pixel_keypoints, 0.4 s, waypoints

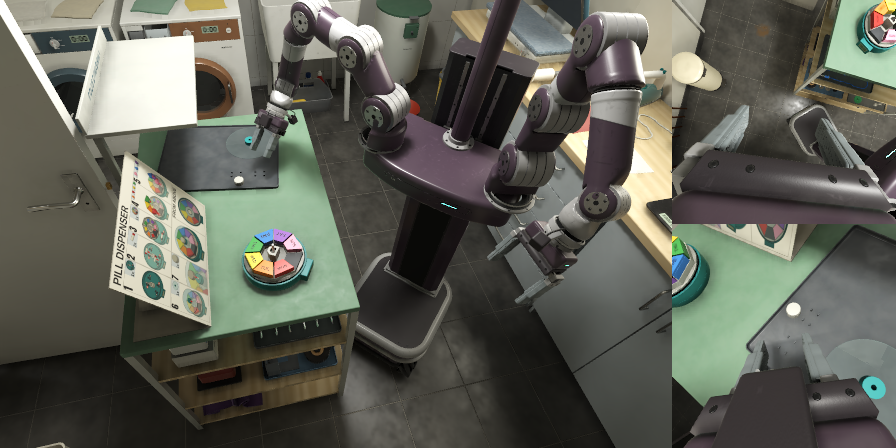R -249 -243 1339, -42 88 23, -81 -47 34, 50. L 353 107 825, -45 64 62, -31 -76 57, 94. Base. Camera 1009, 4 -62 -79

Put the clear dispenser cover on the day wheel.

R432312575420362578409347583 L717522500 B500500500
